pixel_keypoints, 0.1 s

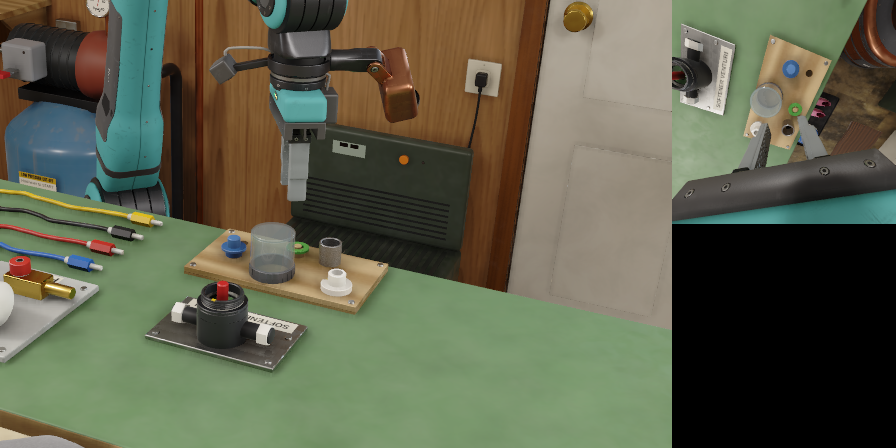R -50 -49 1163, -6 91 42, -21 -42 88, 39. Camera 566, 6 -91 -42

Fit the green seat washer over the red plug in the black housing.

R466344536468498536457469534
